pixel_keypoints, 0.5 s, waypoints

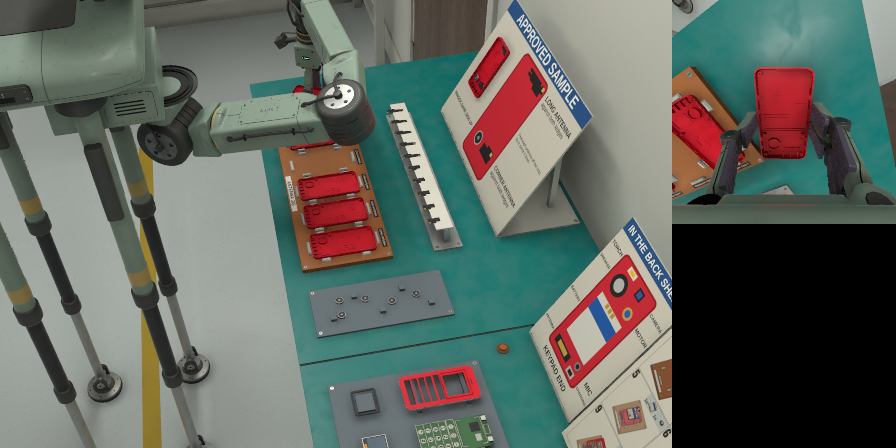R -46 -303 1978, 6 71 70, 32 -68 66, 64. Base. Camera 1203, -5 -72 -70

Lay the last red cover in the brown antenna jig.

R476250478466326486493308472 B500500500
